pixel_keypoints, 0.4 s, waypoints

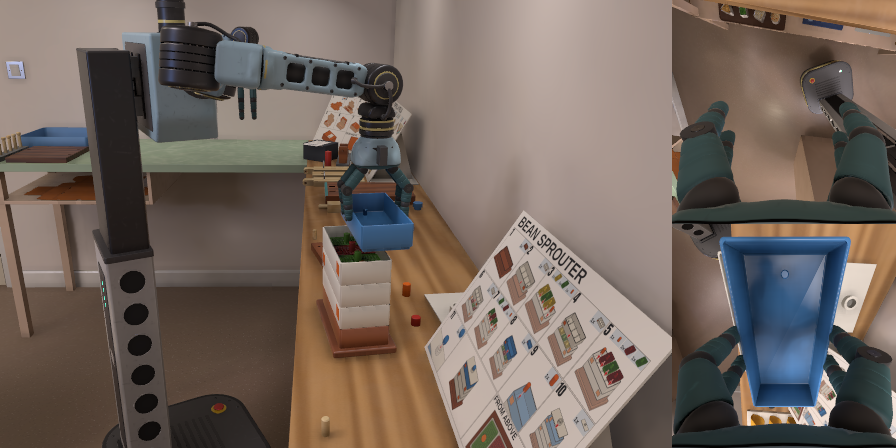R 69 -27 1010, -1 95 32, 98 -5 17, 84, tips 19 -49 131, 19 51 131, -19 51 131, -19 -49 131. L -276 -349 1749, -1 94 33, 16 33 -93, 112, tips 19 66 131, 19 -66 131, -19 -66 131, -19 66 131. Base. Camera 543, 1 -95 -32

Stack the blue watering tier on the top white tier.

R520383499494482501542479498t500518500i500472499m500472499r500527499 L409273500411337500410328500i500500500m500500500 B500500500
